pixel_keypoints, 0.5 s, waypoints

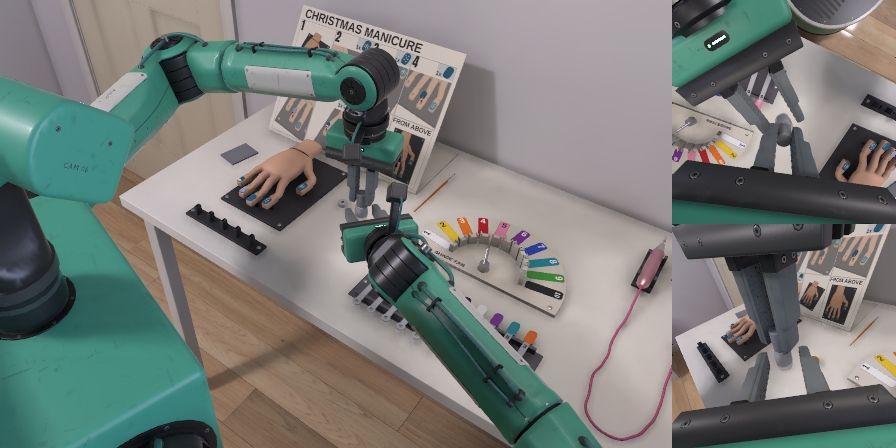R 45 -17 980, -21 -39 89, 97 -15 17, 35. L 43 -48 965, -1 74 67, -91 -28 30, 16. Base. Camera 793, 0 -75 -67

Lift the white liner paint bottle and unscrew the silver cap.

R543523516508482514539476514 L528363500516452499533460501 B500500500
